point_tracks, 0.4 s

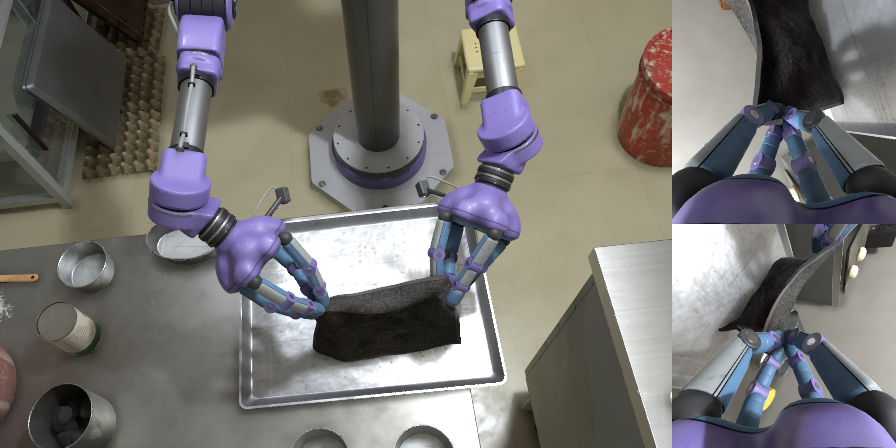R -35 126 962, 74 62 26, -7 46 -88, 0, tips 0 -10 179, 9 -1 181, 0 9 181, -12 5 180. L 188 109 979, -35 94 2, -29 -13 95, 0, tips 0 9 181, 13 3 181, -1 -10 184, -9 0 183. Camera 1094, -10 -47 -88
0: (255.1, 256.5, 0.930)
1: (313.9, 297.9, 0.971)
2: (312.6, 305.2, 0.953)
3: (0.000, -0.010, 0.179)
4: (0.009, -0.001, 0.181)
5: (0.000, 0.009, 0.181)
6: (-0.012, 0.005, 0.180)
10: (476.5, 221.0, 0.976)
11: (447.4, 288.3, 0.988)
12: (453.2, 291.3, 0.970)
13: (0.000, 0.009, 0.181)
14: (0.013, 0.003, 0.181)
15: (-0.001, -0.010, 0.184)
16: (-0.009, 0.000, 0.183)

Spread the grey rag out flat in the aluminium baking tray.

0: (256.3, 246.8, 0.954)
1: (314.5, 284.3, 1.000)
2: (314.0, 291.2, 0.983)
3: (0.000, 0.013, 0.163)
4: (-0.028, 0.000, 0.153)
5: (0.000, -0.027, 0.153)
6: (0.025, 0.000, 0.153)
10: (474.3, 214.4, 1.012)
11: (443.1, 277.3, 1.033)
12: (447.8, 280.6, 1.014)
13: (0.000, -0.020, 0.161)
14: (-0.026, 0.000, 0.152)
15: (0.000, 0.036, 0.152)
16: (0.036, 0.000, 0.153)
